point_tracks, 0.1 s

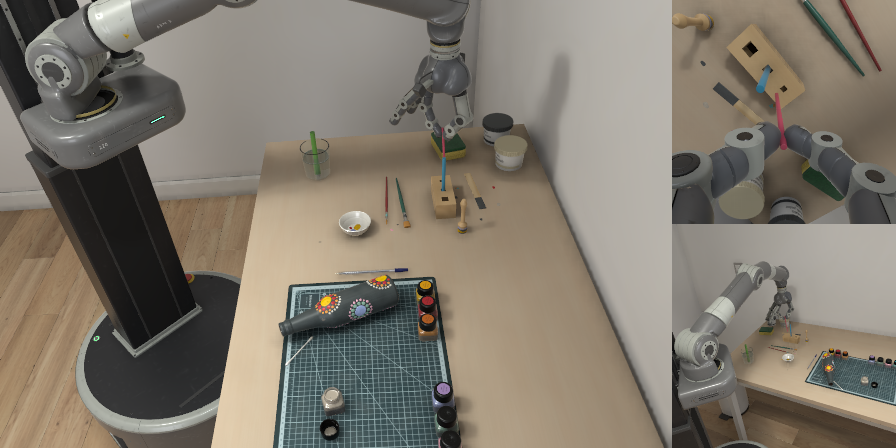R 233 -207 1310, 9 76 65, -73 -39 56, 1, tips 0 -14 176, 30 110 168, 0 10 178, -30 110 168. Camera 893, -9 -76 -65
0: (443.1, 77.9, 1.232)
1: (445.8, 129.6, 1.304)
2: (437.9, 126.7, 1.315)
3: (0.000, -0.014, 0.176)
4: (0.030, 0.110, 0.168)
5: (0.000, 0.010, 0.178)
6: (-0.030, 0.110, 0.168)

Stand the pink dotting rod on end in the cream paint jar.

0: (443.5, 75.3, 1.229)
1: (445.8, 127.2, 1.300)
2: (438.2, 124.4, 1.312)
3: (0.000, -0.011, 0.175)
4: (0.030, 0.106, 0.170)
5: (0.000, 0.002, 0.176)
6: (-0.030, 0.106, 0.170)
